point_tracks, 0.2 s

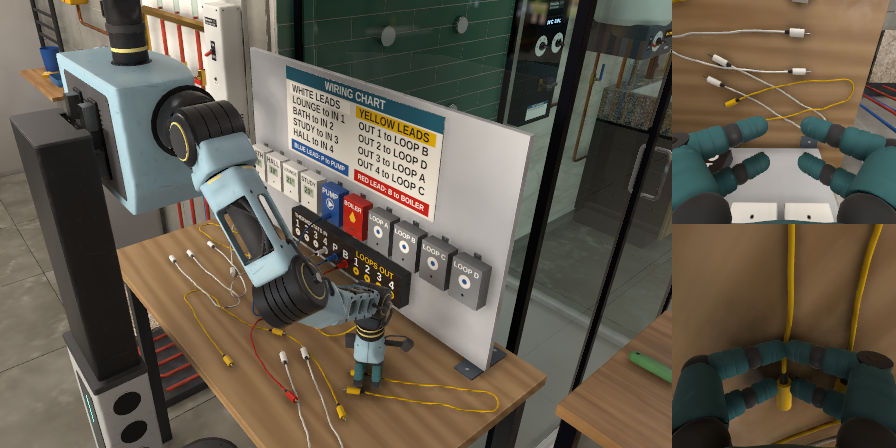R 75 347 1214, 2 87 48, -17 48 -86, 0, tips 19 -5 109, 19 7 109, -19 12 108, -19 -13 108. L -341 -103 1580, 2 86 50, -63 -38 68, 24, tips 19 20 109, 19 -20 109, -19 -20 109, -19 20 109. Base. Camera 884, 1 -87 -49
0: (369.3, 337.0, 1.156)
1: (369.2, 375.4, 1.222)
2: (368.1, 381.9, 1.205)
3: (0.019, -0.005, 0.109)
4: (0.019, 0.007, 0.109)
5: (-0.019, 0.012, 0.108)
6: (-0.019, -0.013, 0.108)
10: (211.8, 149.0, 1.520)
11: (213.6, 185.0, 1.595)
12: (221.0, 190.2, 1.565)
13: (0.019, 0.020, 0.109)
14: (0.019, -0.020, 0.109)
15: (-0.019, -0.020, 0.109)
16: (-0.019, 0.020, 0.109)
base: (0.000, 0.000, 0.000)

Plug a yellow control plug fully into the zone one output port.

0: (369.4, 338.0, 1.155)
1: (369.1, 376.4, 1.222)
2: (368.0, 382.9, 1.205)
3: (0.019, 0.008, 0.097)
4: (0.019, -0.012, 0.090)
5: (-0.019, -0.006, 0.092)
6: (-0.019, 0.007, 0.091)
10: (211.9, 148.9, 1.520)
11: (213.7, 185.0, 1.595)
12: (221.1, 190.1, 1.565)
13: (0.019, 0.021, 0.109)
14: (0.019, -0.021, 0.109)
15: (-0.019, -0.021, 0.109)
16: (-0.019, 0.021, 0.109)
